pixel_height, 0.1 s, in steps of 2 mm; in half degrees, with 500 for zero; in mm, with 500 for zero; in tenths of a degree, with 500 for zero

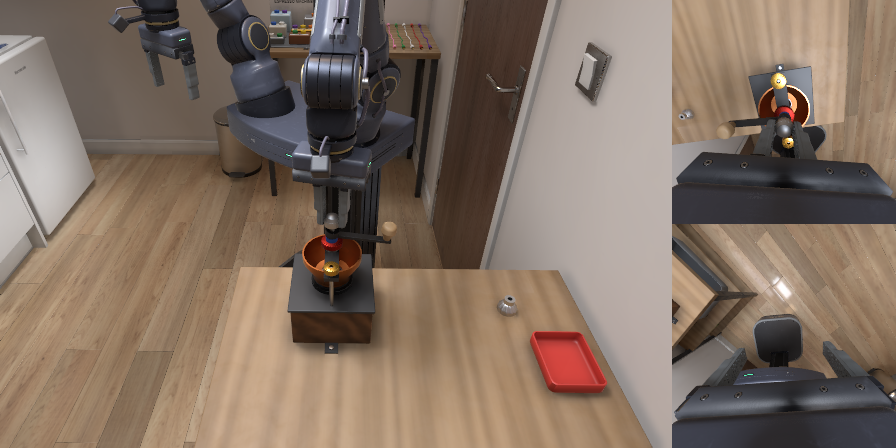R -341 372 971, 0 100 0, -79 0 61, 110. L -5 449 608, 0 100 0, -97 0 25, 24. Base. Camera 1500, 0 61 80, 100 0 0

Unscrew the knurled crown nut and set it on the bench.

R175086564 L337205537500503500491 B500500500
